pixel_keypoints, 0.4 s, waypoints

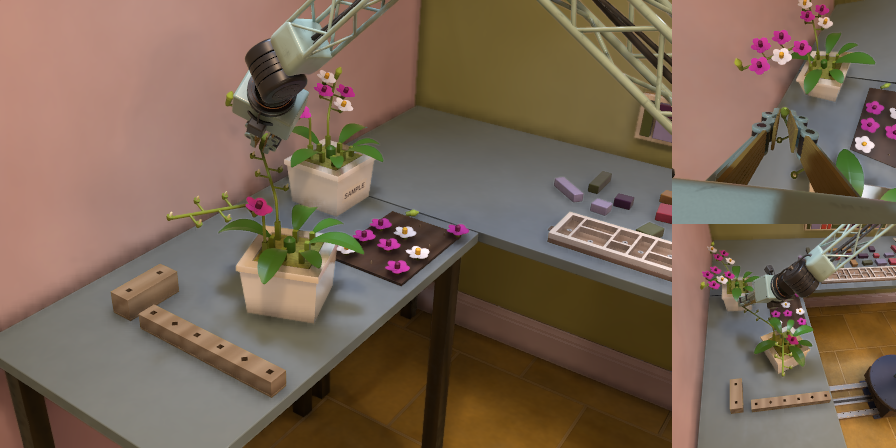R -153 -176 1668, -15 25 96, 88 47 2, 16. Camera 921, 1 -87 -49

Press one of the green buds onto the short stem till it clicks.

R430346502416370502435386502
